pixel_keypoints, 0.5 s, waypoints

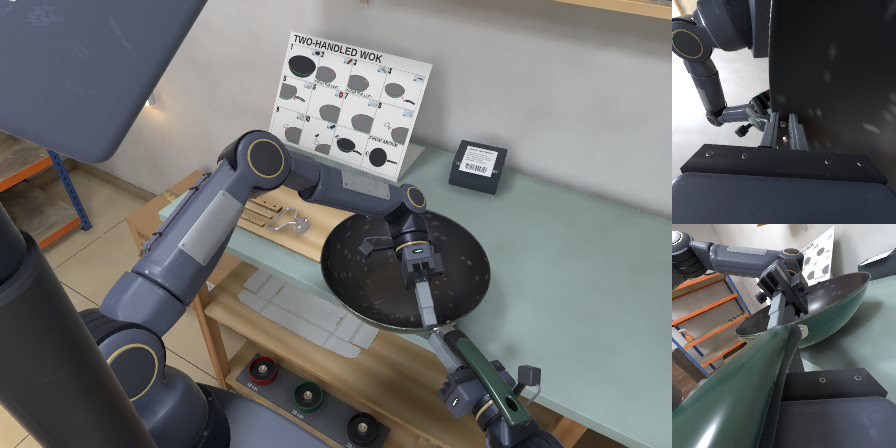R 175 197 794, -45 -58 67, 85 -5 53, 7. L 160 165 807, 14 89 -43, 10 42 90, 14. Base. Camera 746, 0 -74 -67

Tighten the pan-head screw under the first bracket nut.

R649761499597673501607670498 L574548512585644488601633507 B500500500
